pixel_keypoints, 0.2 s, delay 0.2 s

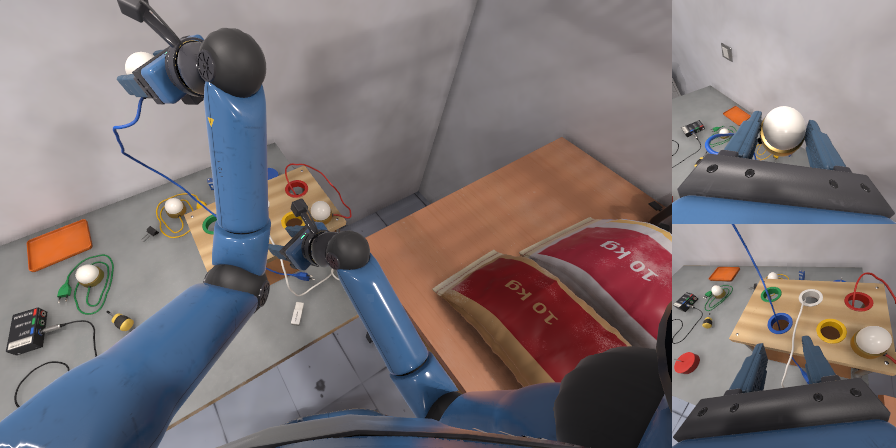R -119 38 746, -63 -5 78, 61 -65 45, 50. L -295 -237 516, -78 -23 58, 53 -74 42, 61. Base. Head -8 55. Camera 1733, 0 -57 -82

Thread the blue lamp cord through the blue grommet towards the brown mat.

R497537436452543446475511447 L308362589289326556253363567 B500500500 E500500
